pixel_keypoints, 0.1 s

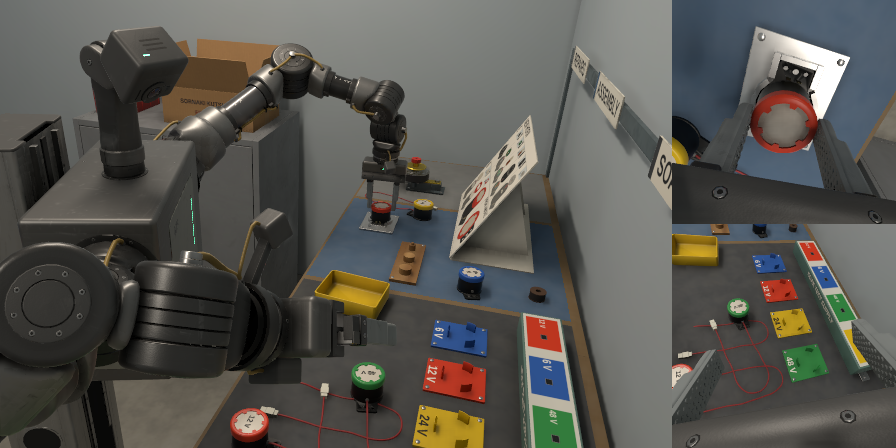R -3 114 560, 51 23 83, 86 -13 -49, 110. L 120 -52 1461, -4 90 43, -98 -12 16, 53. Base. Camera 633, 4 -90 -43

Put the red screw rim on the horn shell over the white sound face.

R422653500 L548406500528467501561472500 B500500500
